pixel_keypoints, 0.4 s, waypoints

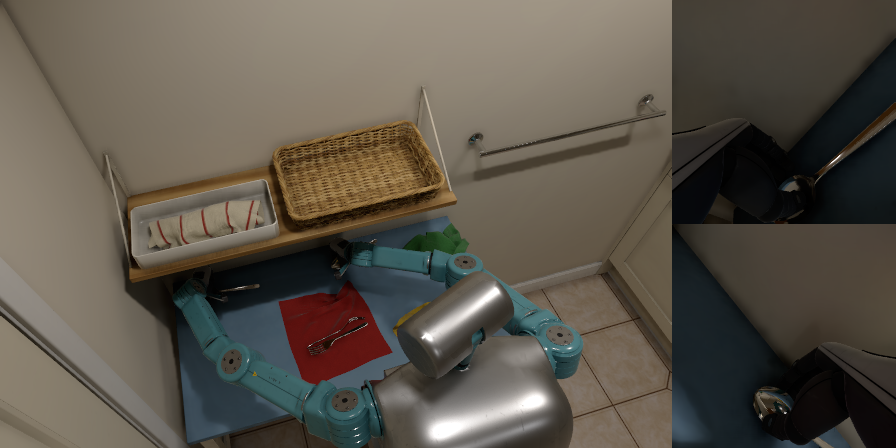R 10 120 1638, -2 54 84, -50 -74 46, 24, tips 15 27 125, 21 66 125, 4 67 125. L -395 199 1591, 1 49 87, 16 86 -49, 25, tips 15 -26 124, 21 -66 126, 4 -66 125. Base. Camera 1386, -3 -61 -79

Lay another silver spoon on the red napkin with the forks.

R502525500504559501500549497t501512497i500492499m500496499 L365567502375602501374587498t500492499i500505499m500503499 B500500500
